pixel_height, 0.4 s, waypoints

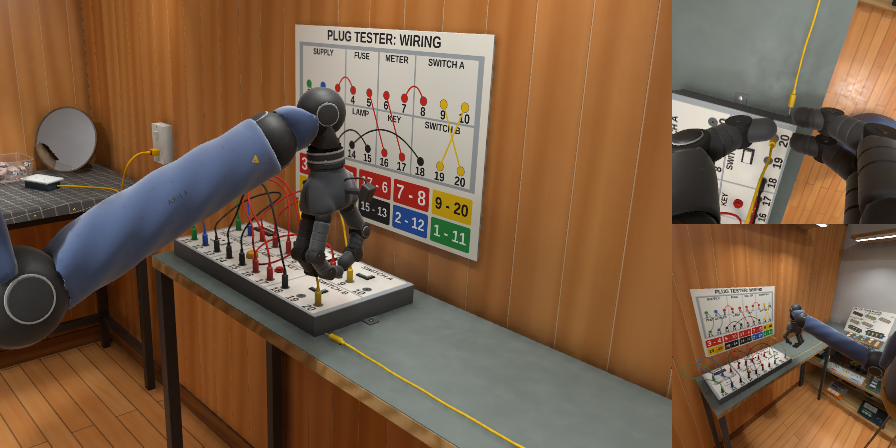R 8 421 1081, 11 99 -1, -64 7 -76, 14, tips 0 -19 159, 15 17 160, -15 17 160. Base. Camera 546, 0 30 95, 100 -1 0

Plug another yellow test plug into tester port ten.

R341321042507517527499t500501500i500500499m500500500 B500500500
